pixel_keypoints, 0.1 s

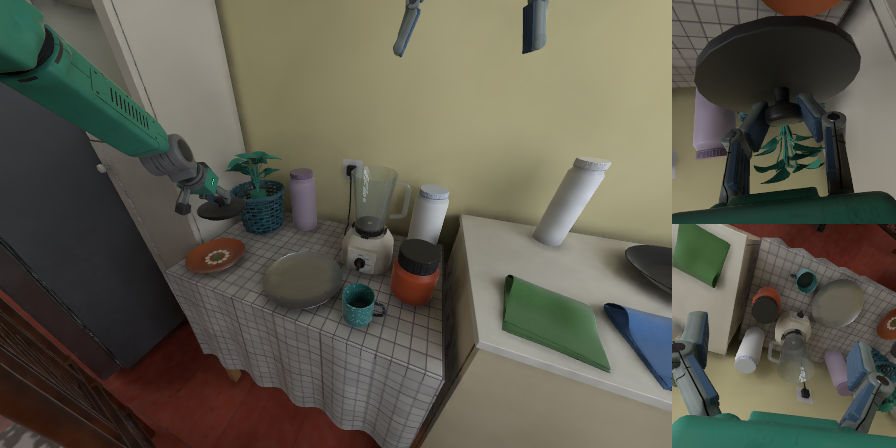R 142 -192 254, 0 85 52, -97 -13 21, 116. L -346 -73 670, 2 32 95, -100 -1 2, 28. Camera 1255, 0 -85 -52

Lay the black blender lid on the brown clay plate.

R664080499691243500562249500 L353456538372481530379481533
